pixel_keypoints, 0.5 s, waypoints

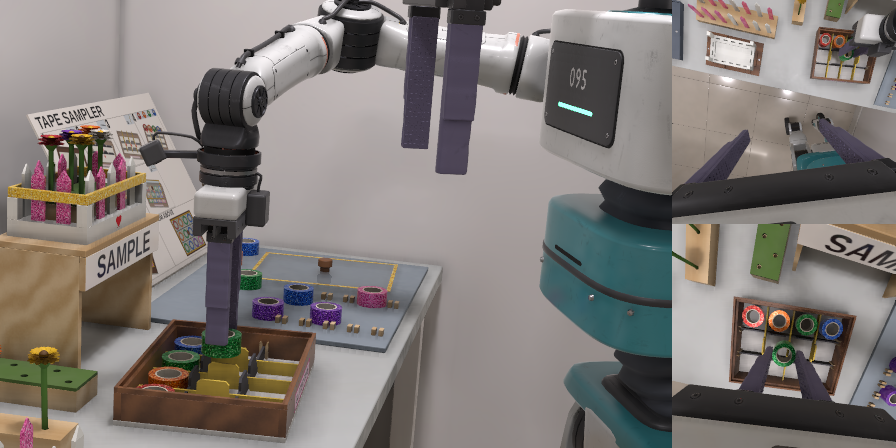R -129 116 1182, -7 97 22, 10 -21 97, 42. L 83 -67 903, -6 97 21, -14 -22 97, 128. Camera 458, 6 -97 -21

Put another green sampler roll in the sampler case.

R389505486379673488389650484 L607172500577364500616403500
